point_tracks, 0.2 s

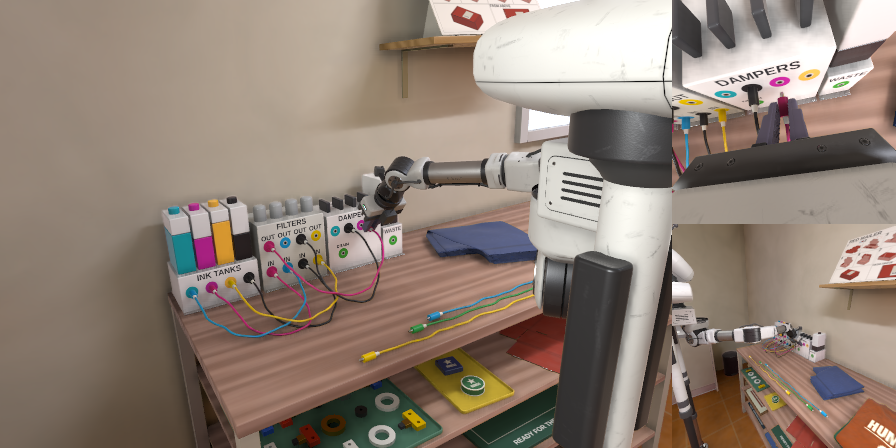R 91 5 1289, -28 55 79, 87 -20 45, 13. Base. Camera 532, -6 -95 -31
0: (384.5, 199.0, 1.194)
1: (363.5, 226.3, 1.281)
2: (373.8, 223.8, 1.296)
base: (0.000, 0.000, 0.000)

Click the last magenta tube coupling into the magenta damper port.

0: (383.5, 198.8, 1.196)
1: (364.7, 225.5, 1.287)
2: (370.9, 224.0, 1.296)
